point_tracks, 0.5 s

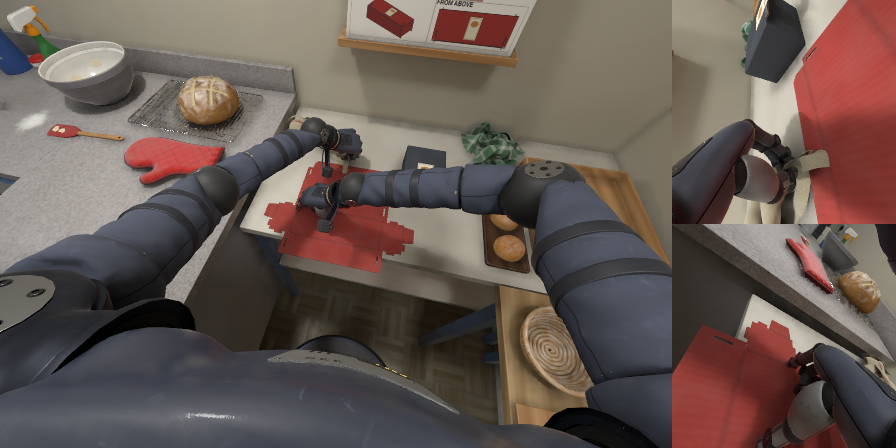R -64 -22 733, -5 47 88, -86 -47 20, 66, tips 15 -8 124, 16 102 125, 6 43 75, -10 40 66, -22 39 60. L 38 -229 853, -6 4 100, -99 16 -7, 0, tips 22 -42 122, 23 -58 126, 7 -49 123, -10 -43 56, -22 -42 51. Base. Camera 636, 0 -51 -86
0: (311.5, 191.6, 0.627)
1: (325.7, 222.6, 0.724)
2: (300.6, 208.7, 0.741)
3: (0.015, -0.008, 0.124)
4: (0.016, 0.102, 0.125)
5: (0.006, 0.043, 0.075)
6: (-0.010, 0.040, 0.066)
7: (-0.022, 0.039, 0.060)
10: (350.7, 142.1, 0.733)
11: (343.3, 155.4, 0.852)
12: (349.1, 154.5, 0.853)
13: (0.022, -0.042, 0.122)
14: (0.023, -0.058, 0.126)
15: (0.007, -0.049, 0.123)
16: (-0.010, -0.043, 0.056)
17: (-0.022, -0.042, 0.051)
base: (0.000, 0.000, 0.000)

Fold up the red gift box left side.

0: (312.8, 193.9, 0.635)
1: (325.2, 223.9, 0.733)
2: (301.5, 210.3, 0.749)
3: (0.022, -0.005, 0.125)
4: (0.016, 0.105, 0.123)
5: (0.006, 0.044, 0.075)
10: (353.8, 139.9, 0.748)
11: (344.3, 150.4, 0.866)
12: (350.0, 149.2, 0.868)
13: (0.020, -0.071, 0.108)
14: (0.020, -0.038, 0.118)
15: (0.005, -0.037, 0.117)
17: (-0.021, -0.042, 0.051)
